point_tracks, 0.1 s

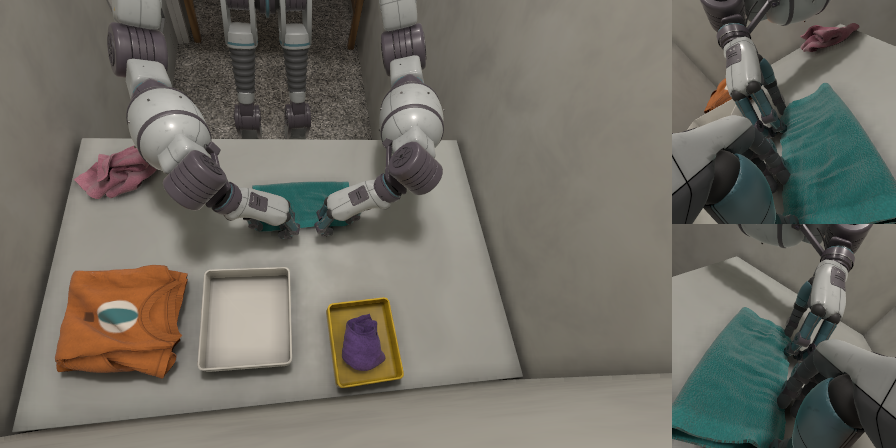R -156 7 861, -9 42 90, 99 10 6, 37, tips 21 29 153, 30 87 155, 6 86 154. L 7 -6 888, -17 42 89, 92 -25 30, 37, tips 21 -29 153, 30 -86 155, 6 -87 154. Base. Camera 822, 13 -41 -90
0: (265.8, 202.2, 0.753)
1: (257.9, 224.7, 0.860)
2: (281.9, 227.0, 0.863)
3: (0.021, 0.029, 0.153)
4: (0.030, 0.087, 0.155)
5: (0.006, 0.086, 0.154)
10: (347.6, 197.0, 0.782)
11: (348.4, 217.8, 0.897)
12: (327.1, 223.6, 0.880)
13: (0.021, -0.029, 0.153)
14: (0.030, -0.086, 0.155)
15: (0.006, -0.087, 0.154)
base: (0.000, 0.000, 0.000)

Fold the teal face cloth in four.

0: (265.8, 202.7, 0.755)
1: (258.2, 225.0, 0.861)
2: (281.6, 227.3, 0.865)
3: (0.021, 0.030, 0.154)
4: (0.030, 0.086, 0.154)
5: (0.006, 0.087, 0.154)
10: (347.4, 197.7, 0.785)
11: (348.2, 218.3, 0.900)
12: (326.9, 224.2, 0.883)
13: (0.022, -0.029, 0.154)
14: (0.030, -0.087, 0.154)
